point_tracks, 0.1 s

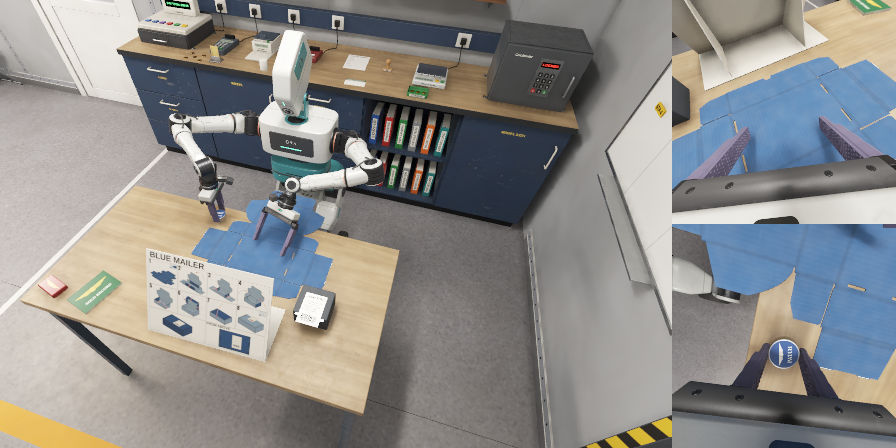R -503 -42 1524, -3 67 74, -17 73 -66, 54. L -263 83 1397, -40 90 18, -83 -44 35, 128. Base. Camera 1952, 3 -67 -75
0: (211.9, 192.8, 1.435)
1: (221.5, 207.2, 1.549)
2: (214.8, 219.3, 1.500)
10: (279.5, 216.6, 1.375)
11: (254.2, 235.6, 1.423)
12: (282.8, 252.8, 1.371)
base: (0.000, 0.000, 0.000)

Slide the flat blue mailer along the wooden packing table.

0: (205.5, 189.4, 1.410)
1: (215.3, 205.0, 1.520)
2: (209.2, 215.7, 1.478)
10: (280.0, 221.6, 1.398)
11: (255.1, 240.2, 1.446)
12: (283.2, 257.3, 1.393)
